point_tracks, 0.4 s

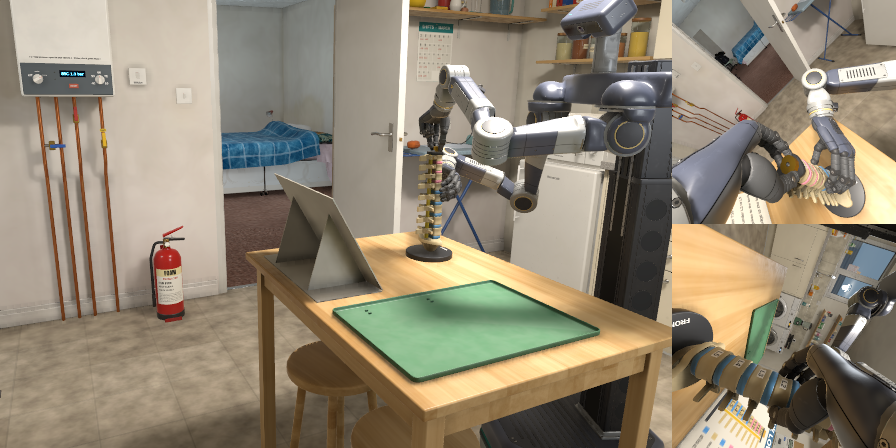R 319 -89 1751, -70 50 -51, 66 18 -73, 41, tips 13 19 124, 21 74 125, 4 75 125, -12 75 122, -26 74 109. L 311 -239 1706, -1 97 25, 27 24 -93, 17, tips 20 -30 124, 23 -65 126, 6 -59 124, -10 -40 58, -21 -40 53. Base. Camera 1275, 1 -97 -25
0: (457.7, 177.5, 1.812)
1: (428.0, 193.6, 1.773)
2: (443.2, 196.4, 1.729)
3: (0.013, 0.019, 0.124)
4: (0.021, 0.074, 0.125)
5: (0.004, 0.075, 0.125)
6: (-0.012, 0.075, 0.122)
7: (-0.026, 0.074, 0.109)
10: (438.0, 105.9, 1.676)
11: (438.4, 146.3, 1.689)
12: (433.2, 144.9, 1.723)
13: (0.020, -0.030, 0.124)
14: (0.023, -0.065, 0.126)
15: (0.006, -0.059, 0.124)
16: (-0.010, -0.040, 0.058)
17: (-0.021, -0.040, 0.053)
base: (0.000, 0.000, 0.000)

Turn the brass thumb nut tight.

0: (457.7, 177.3, 1.811)
1: (429.7, 193.7, 1.767)
2: (441.2, 195.9, 1.734)
3: (0.009, 0.048, 0.116)
4: (0.021, 0.059, 0.123)
5: (0.005, 0.066, 0.124)
6: (-0.012, 0.072, 0.121)
7: (-0.027, 0.074, 0.109)
10: (439.0, 106.2, 1.676)
11: (437.0, 146.2, 1.696)
12: (436.4, 145.4, 1.716)
13: (0.015, -0.061, 0.111)
14: (0.021, -0.044, 0.119)
15: (0.006, -0.051, 0.120)
16: (-0.010, -0.042, 0.057)
17: (-0.021, -0.041, 0.052)
